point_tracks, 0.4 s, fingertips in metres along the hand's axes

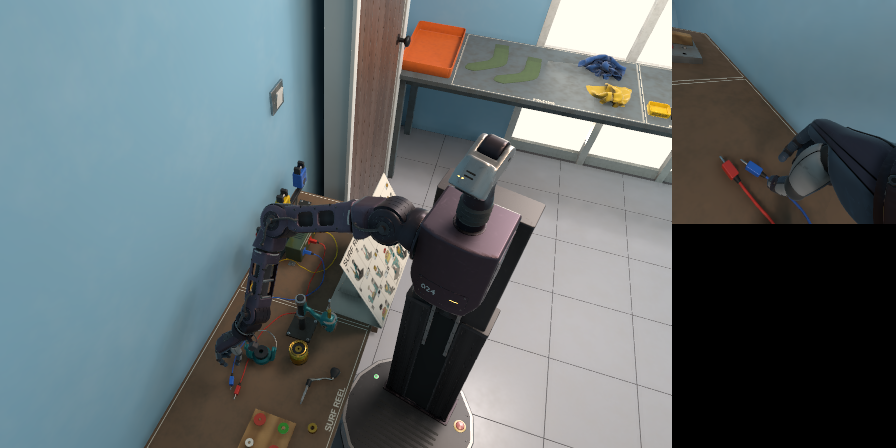R -301 398 1392, 6 83 56, -100 8 -2, 11, tips 12 22 105, 13 56 105, 5 37 62, -9 34 55, -18 33 50. Base. Camera 1373, 2 -67 -74
0: (222.0, 332.7, 1.325)
1: (235.5, 361.5, 1.393)
2: (224.5, 362.5, 1.392)
3 thumb: (0.012, 0.022, 0.105)
4 index: (0.013, 0.056, 0.105)
5 middle: (0.005, 0.037, 0.062)
6 ring: (-0.009, 0.034, 0.055)
7 little: (-0.018, 0.033, 0.050)
base: (0.000, 0.000, 0.000)

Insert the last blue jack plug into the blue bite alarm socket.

0: (220.9, 333.4, 1.327)
1: (234.5, 362.6, 1.393)
2: (223.6, 363.4, 1.393)
